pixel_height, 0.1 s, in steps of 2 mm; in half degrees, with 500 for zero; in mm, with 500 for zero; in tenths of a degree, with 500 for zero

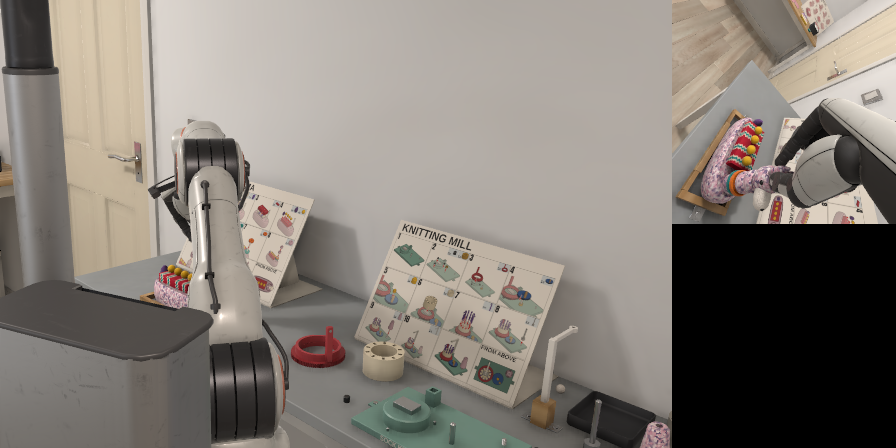R -317 521 1602, 26 94 23, -63 -2 78, 0, tips 21 52 176, 24 81 178, 10 64 90, -15 60 80, -31 59 73. Base. Camera 1552, 1 29 96, 100 -3 0

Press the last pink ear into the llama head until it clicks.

R195238513499500500501t503521493i503478492m500500500r500500500l501500500 B500500500
